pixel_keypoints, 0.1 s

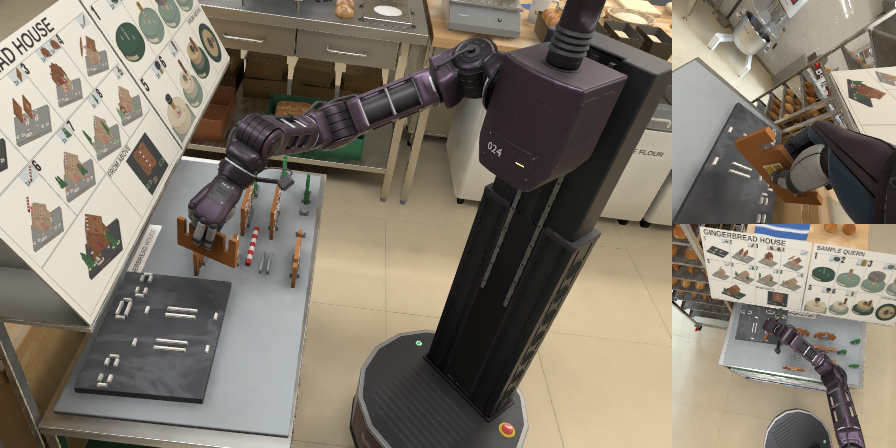R -222 28 977, -37 67 64, -40 51 -77, 4, tips 13 31 105, 20 48 105, 5 48 105, -8 35 47, -18 35 43. Base. Camera 855, 11 -77 -63

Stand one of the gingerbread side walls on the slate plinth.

R389451499375519497370528501t501512496i499494498m500495498r500500500l500500500 B494448553
